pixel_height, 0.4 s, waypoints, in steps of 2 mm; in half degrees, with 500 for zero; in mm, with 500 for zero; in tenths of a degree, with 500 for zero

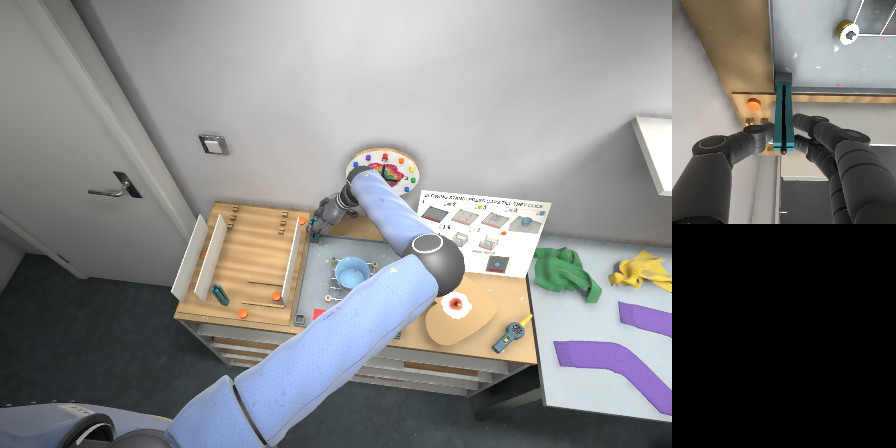R -81 1182 735, -55 83 7, -16 -2 -99, 18, tips 0 -21 175, 15 19 178, -15 20 177. Base. Camera 1312, 0 85 53, 100 0 0

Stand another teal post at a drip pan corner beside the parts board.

R314224061500500500485t500521490i500481493m500483493 B500500500
